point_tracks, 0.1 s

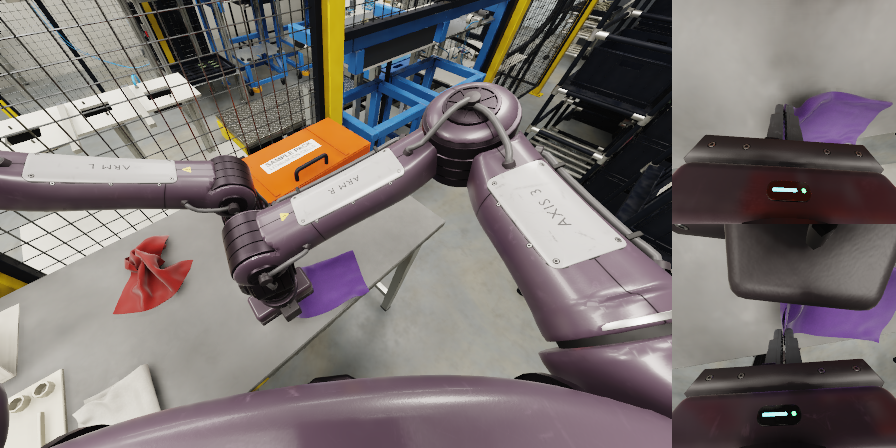R -102 188 553, 0 55 83, 81 -48 32, 4. L -144 115 610, 9 64 77, 91 -37 21, 3. Base. Head -6 53. Camera 621, 0 -60 -80
0: (278.8, 290.1, 0.453)
1: (284.1, 311.1, 0.549)
2: (293.4, 304.8, 0.557)
10: (260.7, 241.7, 0.518)
11: (280.5, 268.3, 0.612)
12: (271.7, 272.2, 0.607)
base: (0.000, 0.000, 0.000)
head: (-0.099, 0.919)

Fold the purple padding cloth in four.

0: (288.7, 280.8, 0.449)
1: (291.7, 304.2, 0.544)
2: (299.7, 299.1, 0.551)
10: (269.7, 232.4, 0.515)
11: (286.4, 261.6, 0.609)
12: (278.5, 264.7, 0.604)
